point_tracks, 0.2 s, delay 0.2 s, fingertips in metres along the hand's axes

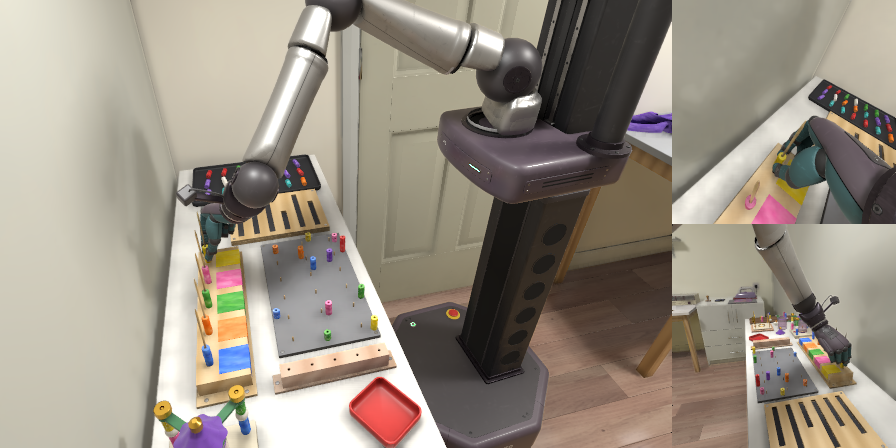R -261 55 879, -29 86 42, -48 -51 71, 2, tips 15 34 125, 16 57 126, 7 45 64, -10 42 58, -21 41 52. Base. Camera 611, -1 -81 -59
0: (216.9, 197.8, 0.829)
1: (208.1, 253.0, 0.872)
2: (205.3, 247.1, 0.887)
3 thumb: (0.015, 0.034, 0.125)
4 index: (0.016, 0.057, 0.126)
5 middle: (0.007, 0.045, 0.064)
6 ring: (-0.010, 0.042, 0.058)
7 little: (-0.021, 0.041, 0.052)
base: (0.000, 0.000, 0.000)

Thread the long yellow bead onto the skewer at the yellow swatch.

0: (216.9, 198.0, 0.829)
1: (208.8, 254.4, 0.869)
2: (204.7, 246.1, 0.890)
3 thumb: (0.015, 0.027, 0.124)
4 index: (0.016, 0.065, 0.126)
5 middle: (0.007, 0.045, 0.065)
6 ring: (-0.010, 0.041, 0.059)
7 little: (-0.021, 0.041, 0.053)
